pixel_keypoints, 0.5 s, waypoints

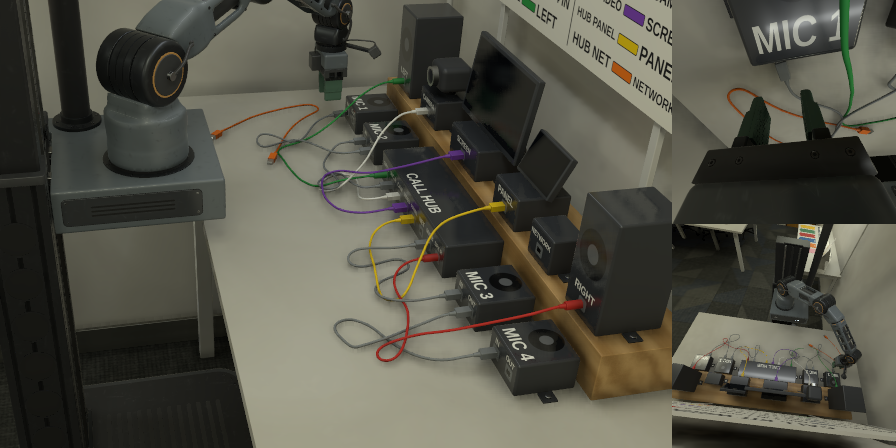R -14 -307 2077, -3 86 51, 26 50 -83, 40. Base. Camera 889, 4 -86 -51

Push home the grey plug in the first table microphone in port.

R493260511492326509498338515 B500500500
